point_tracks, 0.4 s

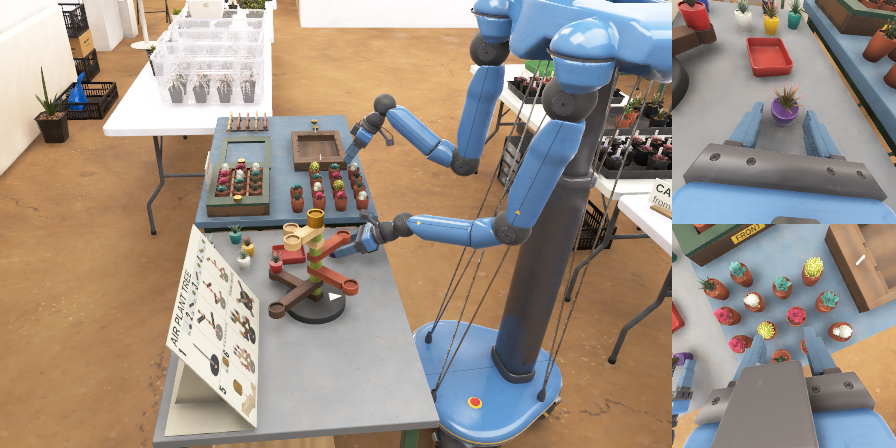R 47 -242 1876, -51 67 53, 17 -52 83, 56. L 13 73 1675, -86 32 40, 19 -52 83, 57. Base. Camera 989, 2 -85 -53
0: (366.8, 128.2, 1.812)
1: (346.5, 158.9, 1.844)
2: (349.9, 150.0, 1.907)
10: (373.2, 234.4, 1.628)
11: (341.5, 239.6, 1.707)
12: (337.0, 253.1, 1.643)
base: (0.000, 0.000, 0.000)

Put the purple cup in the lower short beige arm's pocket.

0: (366.9, 128.3, 1.812)
1: (346.6, 159.0, 1.844)
2: (349.9, 150.0, 1.907)
10: (369.9, 235.4, 1.632)
11: (338.4, 240.5, 1.712)
12: (333.8, 254.1, 1.648)
